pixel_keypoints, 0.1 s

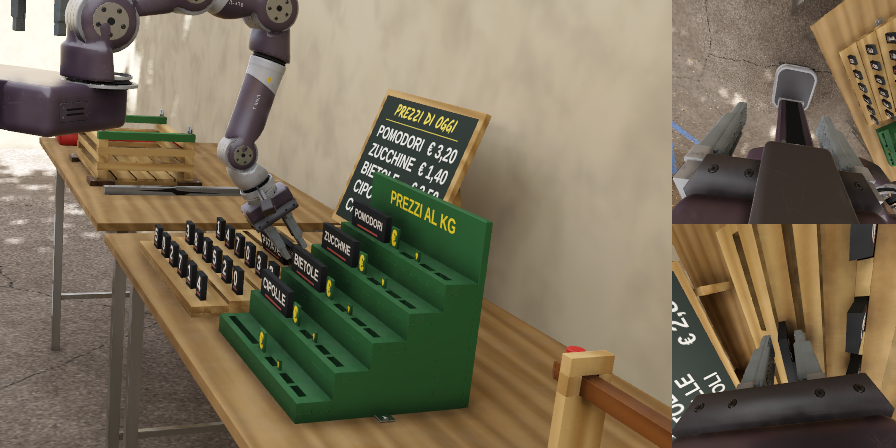R -86 45 1841, 44 80 40, -81 55 -20, 28. L -613 -406 1933, -10 97 22, 92 17 -34, 94. Base. Camera 545, 9 -97 -22

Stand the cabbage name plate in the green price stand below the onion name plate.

R427459500460529498451537501 L206128500227210500183202500 B500500500
